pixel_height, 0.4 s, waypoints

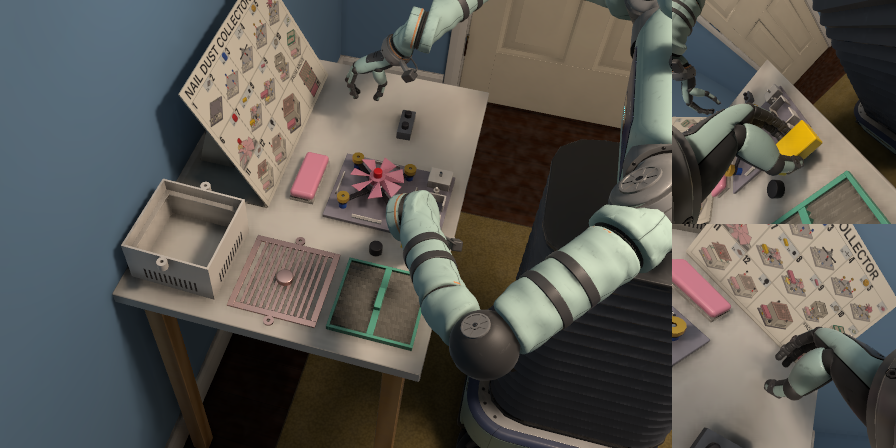R 71 1069 1198, -1 100 0, -96 -1 28, 30, tips 13 18 104, 20 60 105, 5 60 105. L 166 1108 846, 0 100 0, -25 0 -97, 31, tips 13 -18 105, 20 -61 106, 5 -62 105. Base. Camera 1166, 1 78 62, 100 -1 0

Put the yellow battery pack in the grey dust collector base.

R365093097500500500501t500500500i500500500m500500500 L425221074500451500485t501486497i499508499m500507498 B500500500
